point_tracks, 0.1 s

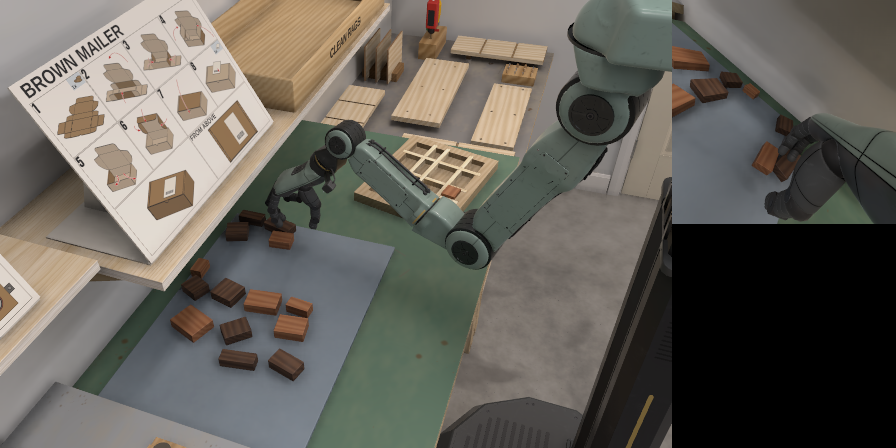R -94 -8 1556, 4 77 64, -96 -14 23, 61, tips 19 16 148, 31 96 150, 8 97 150, -14 49 79. Base. Camera 1050, -3 -77 -64
0: (291.1, 178.4, 1.479)
1: (311.7, 222.0, 1.546)
2: (279.2, 217.2, 1.565)
3: (0.019, 0.016, 0.148)
4: (0.031, 0.096, 0.150)
5: (0.008, 0.097, 0.150)
6: (-0.014, 0.049, 0.079)
base: (0.000, 0.000, 0.000)

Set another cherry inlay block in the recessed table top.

0: (278.9, 182.1, 1.473)
1: (299.9, 225.5, 1.541)
2: (267.1, 220.8, 1.559)
